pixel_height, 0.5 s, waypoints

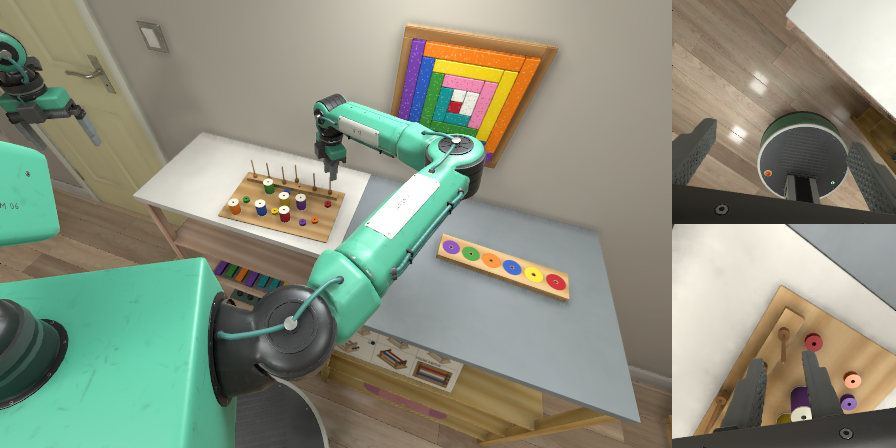R -5 641 728, -1 100 0, 42 0 -91, 30. L -626 457 614, 0 100 0, 98 0 17, 110. Base. Camera 753, 2 77 63, 100 -2 0

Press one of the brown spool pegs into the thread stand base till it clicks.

R329186049 L067141296 B500500500
